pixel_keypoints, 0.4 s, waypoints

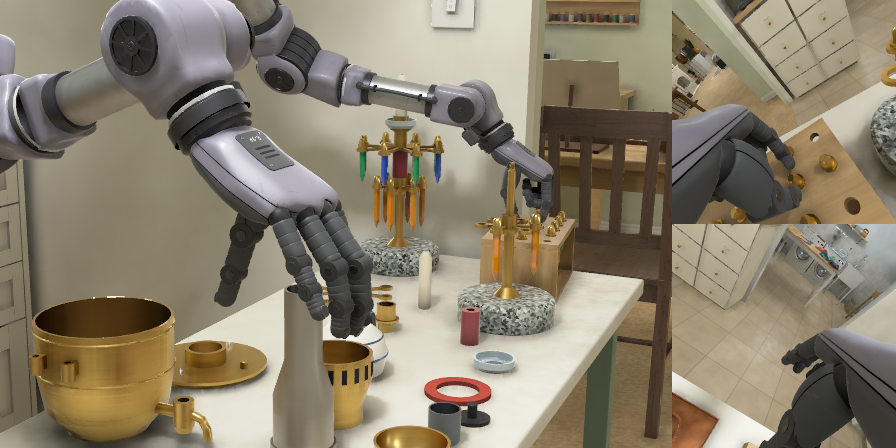R -35 60 804, -1 98 22, 88 11 -45, 96, tips 15 -12 123, 26 105 124, 5 106 125, -16 106 122, -40 102 103. L 327 -6 1779, -1 98 22, -96 -7 27, 8, tips 15 -30 124, 22 -63 126, 5 -43 74, -11 -40 66, -27 -38 59. Base. Camera 506, 1 -98 -22

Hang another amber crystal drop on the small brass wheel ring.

R453385500 L693394500683497500694499501t500495500i500508500m500500499r500500499l500500500 B500500500
